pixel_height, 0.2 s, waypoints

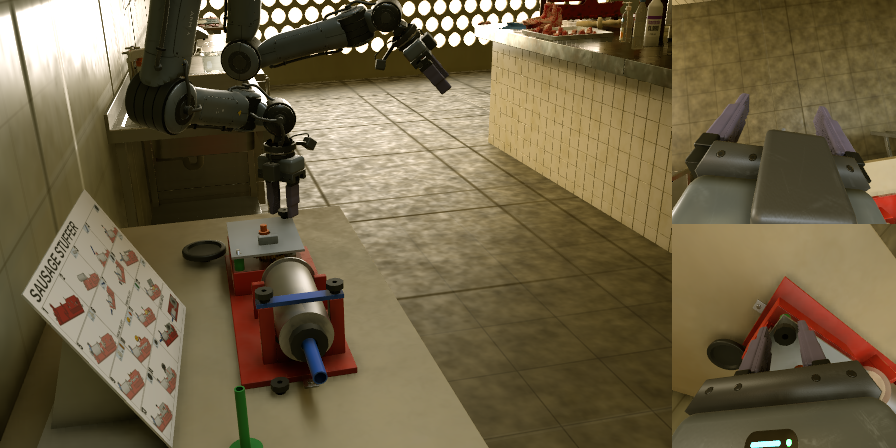R -135 522 1424, -1 100 0, 84 0 -54, 39. L 247 296 1668, 64 77 2, -9 10 -99, 94. Base. Camera 643, -1 37 93, 100 4 0

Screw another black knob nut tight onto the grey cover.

R283208120500451500500 L442080347 B500500500
